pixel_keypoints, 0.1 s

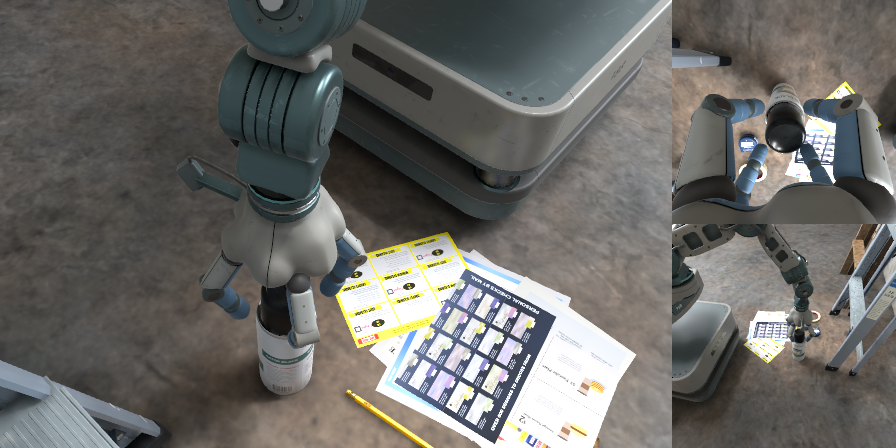R -53 73 636, -6 61 79, 95 -21 23, 75, tips 0 -47 158, 47 0 157, 0 47 157, -47 0 157. Camera 741, 7 -62 -79

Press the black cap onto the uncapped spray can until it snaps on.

R450465463403597465494566468t500500500i500500500m500500500r500500500
